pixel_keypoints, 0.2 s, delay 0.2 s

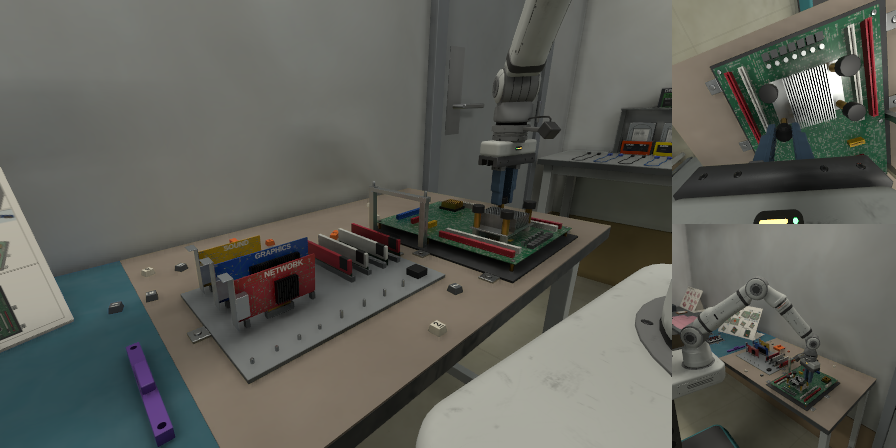R 356 -56 732, 3 95 32, -90 16 -40, 22. Base. Camera 268, -3 -95 -32

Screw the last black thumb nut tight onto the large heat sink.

R671373500667459493660460507 B500500500
